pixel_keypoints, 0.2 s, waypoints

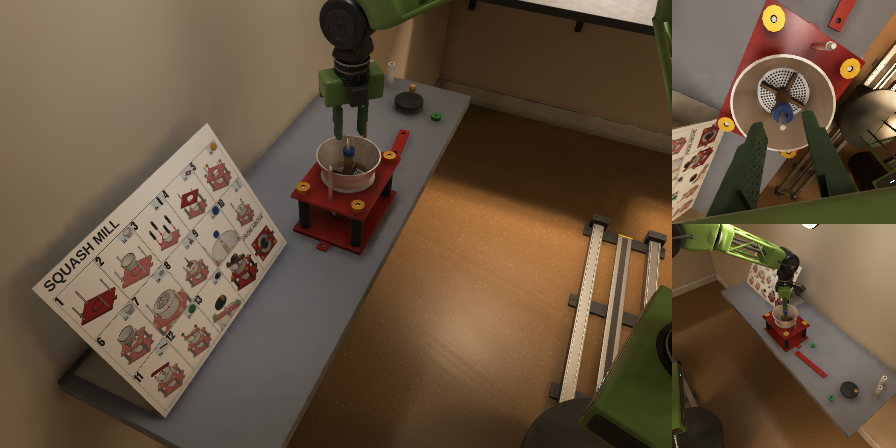R 27 -176 1065, -1 70 72, 95 -22 23, 36. Base. Camera 855, 1 -70 -72

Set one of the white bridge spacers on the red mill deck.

R516261518503346517527339516 B500500500
